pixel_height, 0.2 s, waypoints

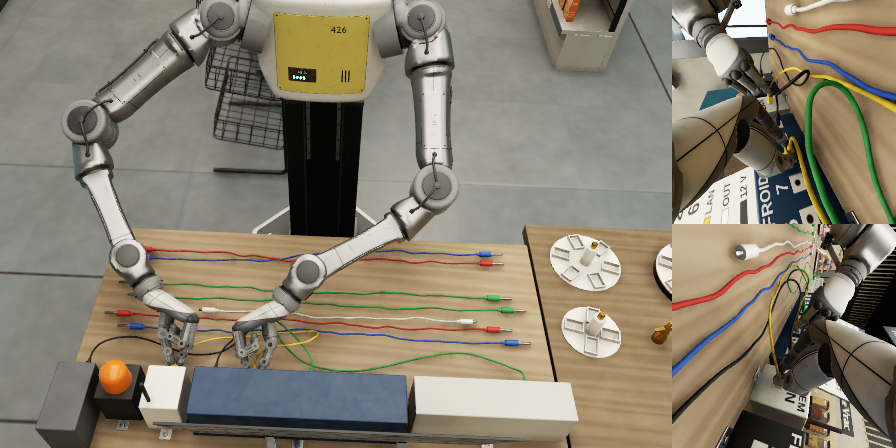R -303 1195 635, -3 57 -82, 100 -1 -3, 0, tips 17 41 134, 18 56 136, 7 49 68, -11 47 61. L -145 1195 614, -3 55 -83, 100 0 -4, 4, tips 16 -34 134, 18 -59 136, 7 -48 68, -11 -47 60. Base. Camera 1246, 2 76 65, 100 -3 0

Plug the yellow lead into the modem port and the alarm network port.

R176359049499501500501t501516494i503483493m500500501r500499500 L251370050500500500496t506489497i501510496m500500500r500501501 B500500501
